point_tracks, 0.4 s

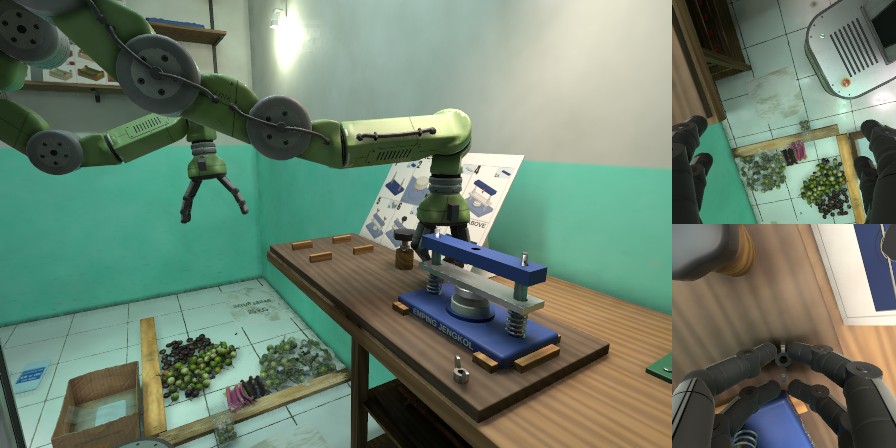R 205 85 712, 1 97 24, 99 -3 10, 8, tips 18 -13 145, 18 11 144, -18 11 144, -18 -11 144. L -312 -28 932, 13 98 14, -97 16 -17, 126, tips 18 74 147, 18 -74 147, -18 -74 147, -18 74 147. Base. Camera 304, 0 -97 -23
0: (442.7, 206.4, 0.683)
1: (432.0, 266.3, 0.710)
2: (445.7, 265.7, 0.713)
3: (0.018, -0.013, 0.145)
4: (0.018, 0.011, 0.144)
5: (-0.018, 0.011, 0.144)
6: (-0.018, -0.011, 0.144)
10: (206.0, 165.8, 0.915)
11: (185.1, 216.6, 0.920)
12: (243.2, 208.1, 0.945)
13: (0.018, 0.074, 0.147)
14: (0.018, -0.074, 0.147)
15: (-0.018, -0.074, 0.147)
16: (-0.018, 0.074, 0.147)
base: (0.000, 0.000, 0.000)

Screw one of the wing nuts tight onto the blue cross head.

0: (442.5, 213.1, 0.686)
1: (429.4, 272.6, 0.712)
2: (447.2, 271.9, 0.716)
3: (0.019, -0.016, 0.146)
4: (0.018, 0.016, 0.147)
5: (-0.018, 0.016, 0.147)
6: (-0.018, -0.016, 0.147)
10: (205.6, 165.8, 0.915)
11: (184.8, 216.6, 0.920)
12: (242.9, 208.0, 0.944)
